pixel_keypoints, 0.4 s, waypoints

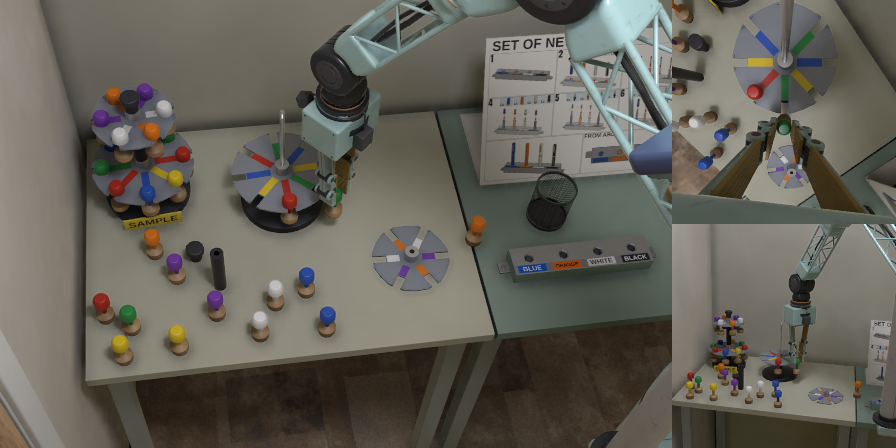R -2 -69 1728, -5 57 82, 64 -61 46, 28. Camera 2296, 5 -57 -82

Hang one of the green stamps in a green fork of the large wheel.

R480371506471441507486421505
